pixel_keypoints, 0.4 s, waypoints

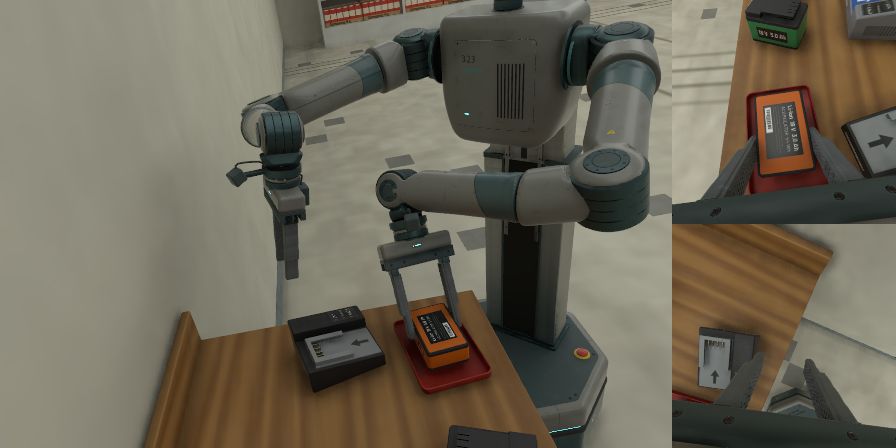R -95 76 958, 0 89 45, -34 -42 84, 62. L 178 186 902, 23 97 -3, -97 23 -9, 75. Camera 684, -16 -85 -50

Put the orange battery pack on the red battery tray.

R447473500 L580558503574662503618645502
